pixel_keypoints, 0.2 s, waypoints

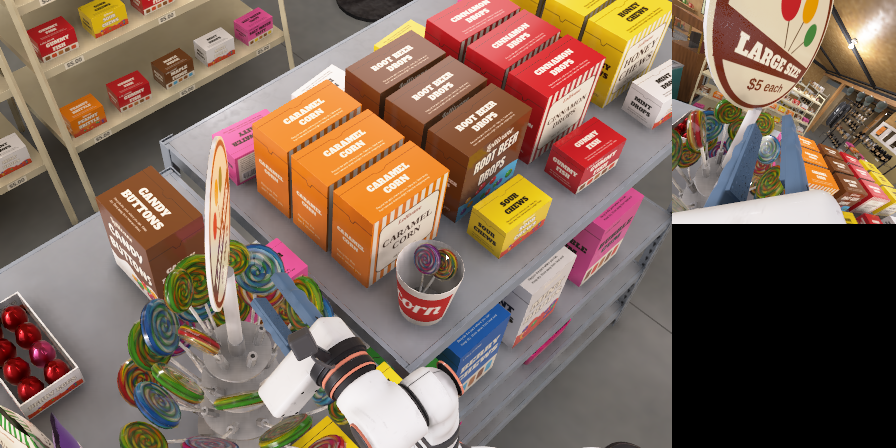R -66 73 940, -58 -68 46, 59 -73 -34, 31. Camera 1282, 2 -63 -78

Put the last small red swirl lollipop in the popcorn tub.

R503711504426631500451582508
